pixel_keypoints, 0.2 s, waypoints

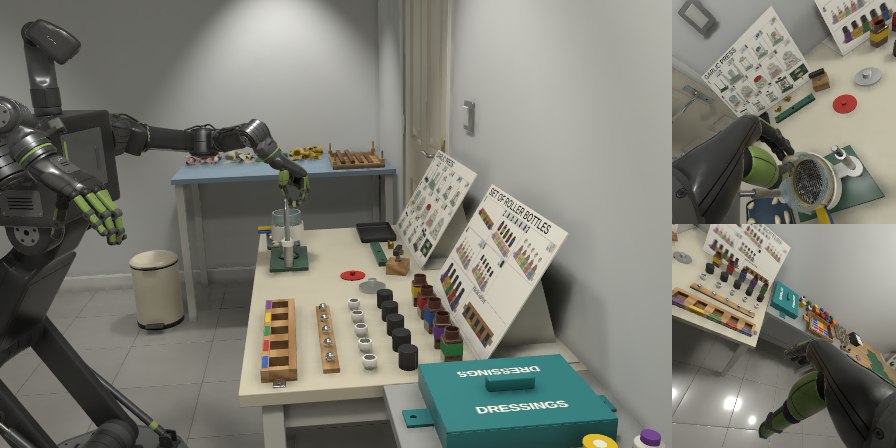R -419 16 1024, 3 96 28, 98 3 -18, 96, tips 15 -12 123, 21 106 124, 4 106 125, -13 107 122, -28 104 102. L -120 -67 1742, 2 96 27, -99 6 -15, 6, tips 15 -35 124, 24 -57 126, 6 -57 125, -10 -42 56, -22 -42 51. Base. Camera 597, -3 -96 -28

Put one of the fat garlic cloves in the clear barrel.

R242409500222511500284515500t500500500 L456409504454470504460471503t502491497i499506498m500505498r500499500l501500500 B500500500
